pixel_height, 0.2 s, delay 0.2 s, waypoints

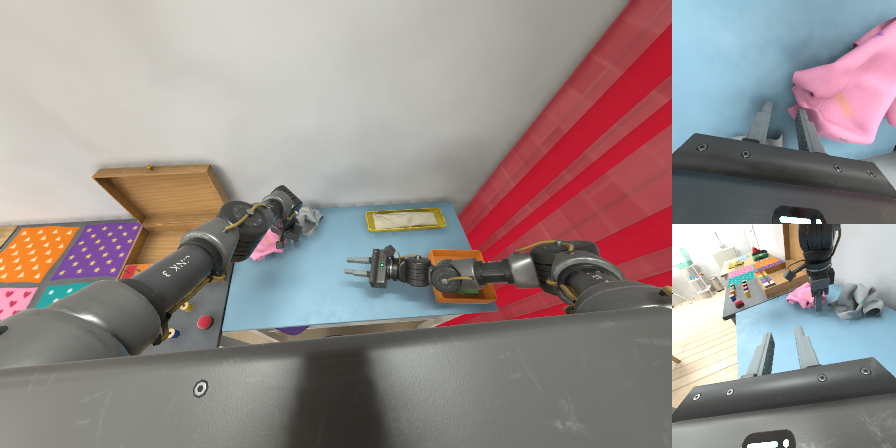R 44 683 281, -94 28 20, 20 0 98, 29. L -197 818 449, -11 99 4, -93 -12 35, 34. Base. Head -5 57. Camera 839, 0 84 54, 100 0 0

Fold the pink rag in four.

R349265157 L285239019500500494504 B500500500 E501500
